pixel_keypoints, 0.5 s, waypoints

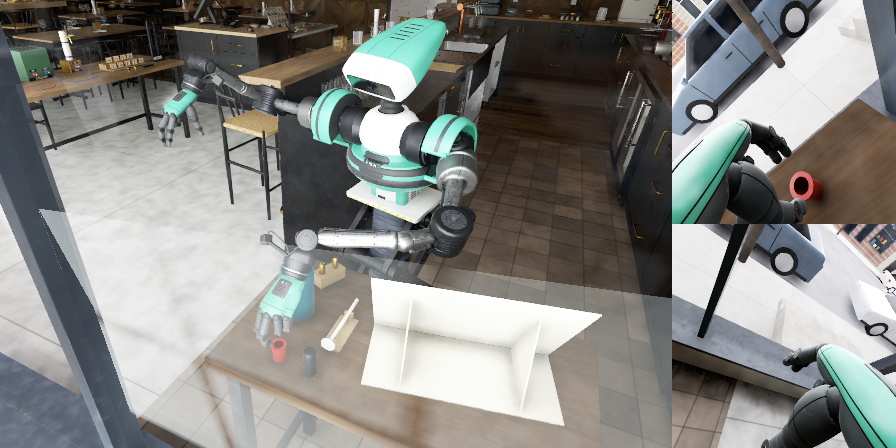R -457 -260 1315, -2 86 52, -65 38 -66, 96, tips 15 -12 123, 24 105 124, 6 106 125, -10 40 66, -21 39 60. L -136 241 985, -2 86 51, 52 -42 74, 49, tips 15 -15 124, 24 -79 126, 7 -79 125, -10 -40 66, -22 -39 59. Base. Camera 802, 2 -86 -52

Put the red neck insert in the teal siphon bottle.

R341310501365363500330378500t500500500m499500500r500500500l500500500 L439619523452663524431695519t500499500i500501500m500501500r500500500l500500500 B500500500
